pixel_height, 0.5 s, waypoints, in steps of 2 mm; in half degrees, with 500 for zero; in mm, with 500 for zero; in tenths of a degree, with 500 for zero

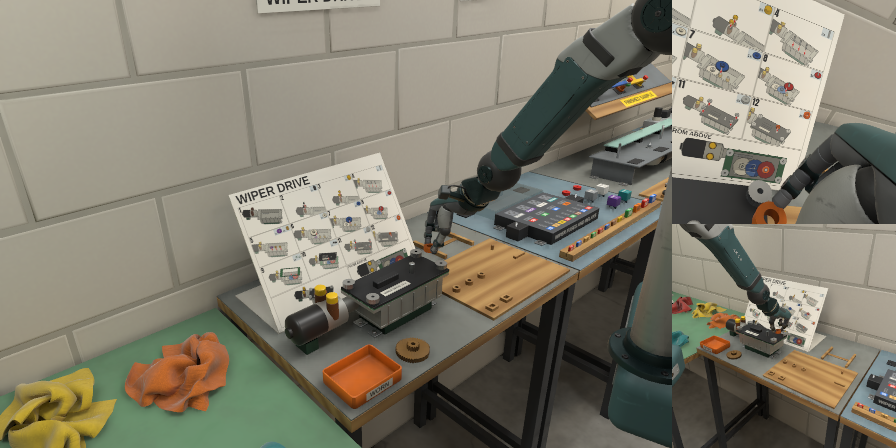R 184 486 949, -30 95 -6, -18 0 98, 11, tips 15 29 124, 15 64 125, 7 45 62. Base. Camera 1472, -2 41 91, 100 4 0

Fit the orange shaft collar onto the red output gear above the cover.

R411253490500490500489t501511498i502489497m500500500 B500500500
